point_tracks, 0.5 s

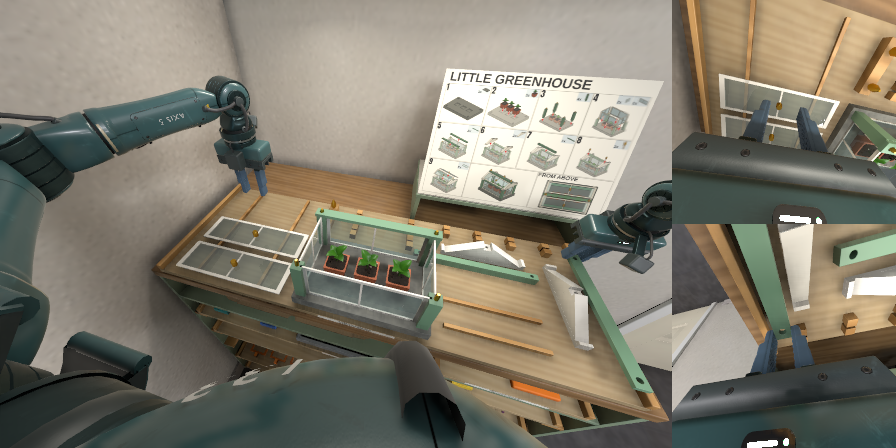R 548 70 537, 8 52 85, -96 -19 20, 21. L -202 -88 585, 0 72 69, 96 19 -20, 38. Base. Camera 491, 0 -72 -70
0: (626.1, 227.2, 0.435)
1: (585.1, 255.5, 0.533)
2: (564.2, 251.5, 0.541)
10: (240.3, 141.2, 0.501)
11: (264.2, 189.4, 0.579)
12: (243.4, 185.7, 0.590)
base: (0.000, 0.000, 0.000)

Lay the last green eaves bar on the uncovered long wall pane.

0: (625.7, 202.3, 0.356)
1: (578.6, 243.1, 0.450)
2: (565.9, 238.3, 0.459)
10: (240.1, 141.2, 0.501)
11: (264.1, 189.4, 0.579)
12: (243.3, 185.7, 0.590)
